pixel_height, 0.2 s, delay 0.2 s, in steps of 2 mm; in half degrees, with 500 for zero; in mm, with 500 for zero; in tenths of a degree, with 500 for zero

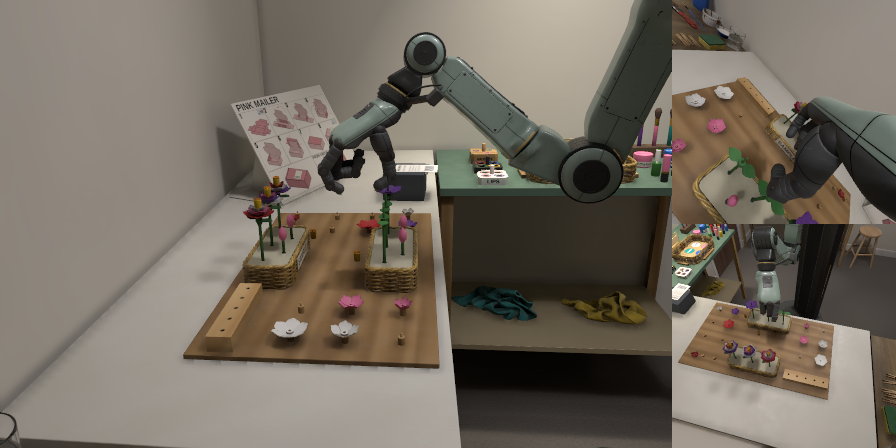R 28 305 1019, -2 100 0, -98 -1 -17, 33, tips 21 20 132, 21 92 133, 8 52 89, -13 48 79. Base. Camera 1261, -1 34 94, 100 4 0

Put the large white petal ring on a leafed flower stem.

R331220467499473500501t500500500i501500500m500500500r500500500 B500500500
